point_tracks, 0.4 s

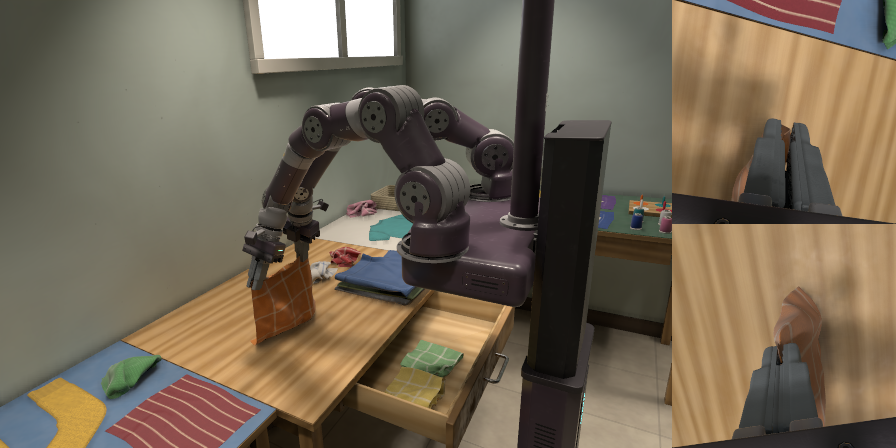R -98 92 1296, -1 84 54, 84 30 -45, 3. L -208 153 1143, -28 95 13, -84 -31 45, 8. Base. Camera 1485, -7 -94 -32
0: (299.8, 219.8, 1.231)
1: (298.2, 253.3, 1.301)
2: (304.5, 255.9, 1.291)
10: (265.7, 238.3, 1.127)
11: (249.7, 280.8, 1.149)
12: (257.9, 284.7, 1.136)
base: (0.000, 0.000, 0.000)

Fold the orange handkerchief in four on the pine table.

0: (306.7, 230.2, 1.215)
1: (307.6, 265.0, 1.281)
2: (313.4, 266.9, 1.271)
10: (272.7, 250.4, 1.110)
11: (259.4, 294.9, 1.128)
12: (266.8, 298.0, 1.116)
